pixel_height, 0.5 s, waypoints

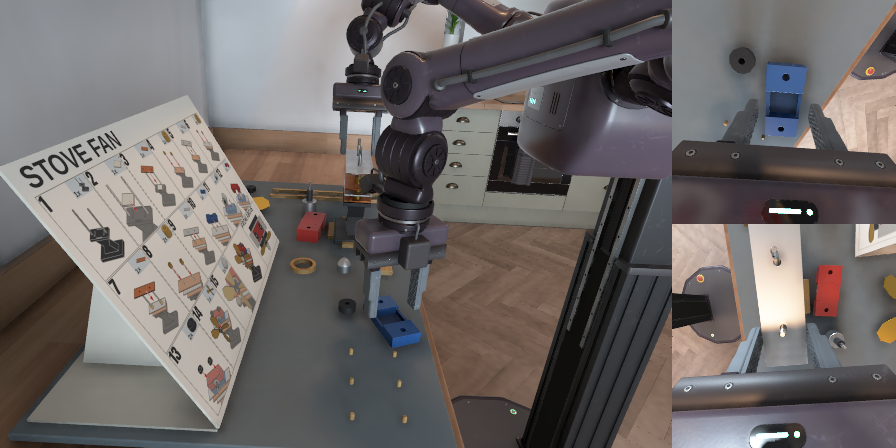R 55 205 833, -1 96 -27, -100 0 3, 49. L 94 333 494, 0 100 0, 94 0 35, 56. Base. Camera 381, 2 40 91, 100 -5 0

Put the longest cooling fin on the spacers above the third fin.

R357157158500500500490 L390315027 B500500500
